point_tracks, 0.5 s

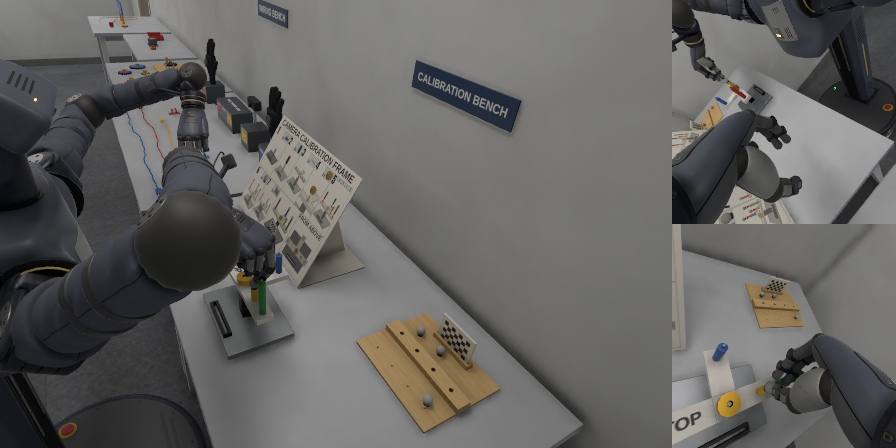R -151 88 769, -8 83 55, 96 22 -19, 4, tips 15 37 124, 24 56 125, 6 56 125, -10 41 62, -21 40 57. L -391 -168 1120, -7 83 55, -15 -56 82, 46, tips 15 -16 125, 24 -77 125, 6 -77 125, -10 -41 66, -21 -39 60. Base. Camera 683, 8 -83 -55
0: (251.3, 216.4, 0.703)
1: (247.3, 269.3, 0.771)
2: (259.2, 272.5, 0.767)
3: (0.015, 0.037, 0.124)
4: (0.024, 0.056, 0.125)
5: (0.006, 0.056, 0.125)
6: (-0.010, 0.041, 0.062)
7: (-0.021, 0.040, 0.057)
10: (183.6, 116.9, 1.053)
11: (191.0, 155.1, 1.147)
12: (187.7, 165.8, 1.093)
13: (0.015, -0.016, 0.125)
14: (0.024, -0.077, 0.125)
15: (0.006, -0.077, 0.125)
16: (-0.010, -0.041, 0.066)
17: (-0.021, -0.039, 0.060)
base: (0.000, 0.000, 0.000)

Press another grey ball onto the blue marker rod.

0: (299.3, 220.0, 0.713)
1: (283.0, 267.1, 0.791)
2: (311.5, 280.0, 0.767)
3: (0.015, 0.017, 0.124)
4: (0.024, 0.077, 0.125)
5: (0.006, 0.076, 0.125)
6: (-0.010, 0.041, 0.065)
7: (-0.022, 0.040, 0.059)
10: (183.7, 117.1, 1.054)
11: (191.0, 155.2, 1.147)
12: (187.7, 165.9, 1.093)
17: (-0.021, -0.039, 0.059)
